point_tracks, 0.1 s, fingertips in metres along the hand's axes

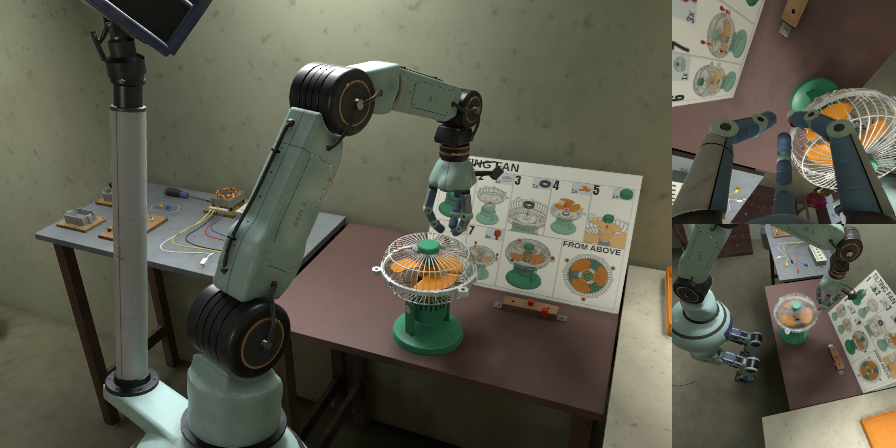R 238 5 1299, 2 92 40, -48 36 -80, 21, tips 0 -19 146, 16 9 146, -16 9 146. Base. Camera 797, -5 -89 -45
0: (452.2, 170.6, 1.252)
1: (452.1, 221.7, 1.316)
2: (445.7, 228.7, 1.283)
3 thumb: (0.000, -0.019, 0.146)
4 index: (0.016, 0.009, 0.146)
5 middle: (-0.016, 0.009, 0.146)
base: (0.000, 0.000, 0.000)

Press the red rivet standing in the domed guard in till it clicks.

0: (452.4, 170.2, 1.251)
1: (451.9, 221.5, 1.314)
2: (445.5, 228.4, 1.281)
5 middle: (-0.016, 0.010, 0.146)
